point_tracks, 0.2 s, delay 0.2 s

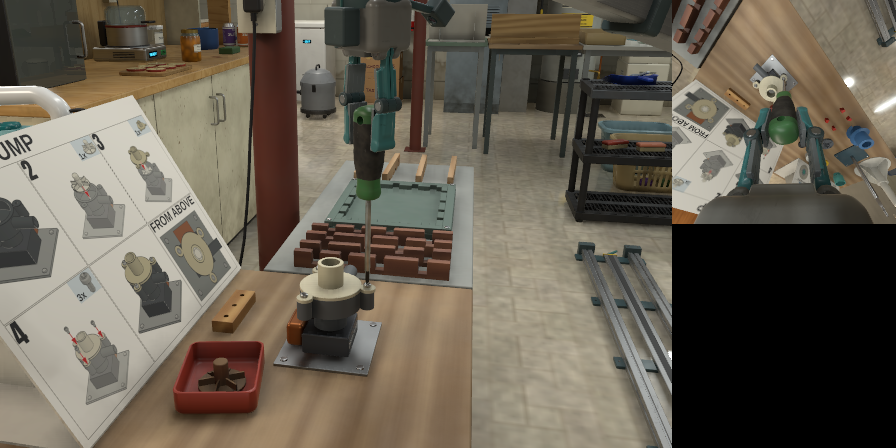R 35 -97 667, 0 94 35, 60 28 -75, 32. Base. Camera 407, 0 -94 -35
0: (369.8, 12.4, 0.625)
1: (352.7, 127.5, 0.686)
2: (384.1, 135.8, 0.647)
base: (0.000, 0.000, 0.000)

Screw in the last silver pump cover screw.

0: (370.0, 11.7, 0.625)
1: (359.0, 131.4, 0.665)
2: (377.6, 130.6, 0.668)
